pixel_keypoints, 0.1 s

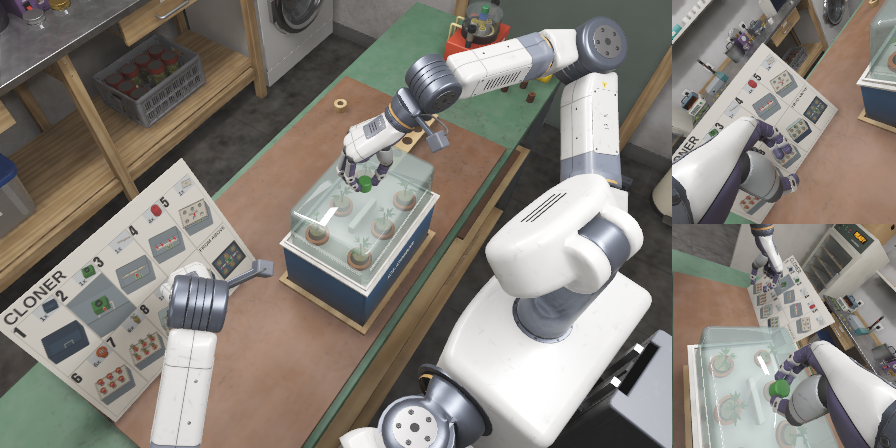R 54 -79 950, 0 59 80, -98 14 -11, 19, tips 15 29 124, 23 62 125, 7 63 125, -10 43 56, -22 42 51. L -218 141 883, 2 59 81, 52 68 -51, 28, tips 15 -25 125, 23 -69 125, 7 -68 125, -10 -40 66, -21 -39 59. Base. Camera 1022, -1 -57 -82

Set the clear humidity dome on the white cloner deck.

R531365501539433501517438501t500496500i500504500m500503500r500499500l501499500 L356566500378634501369606498t500500500i500500500m500499500r500500500l500500500 B500500500
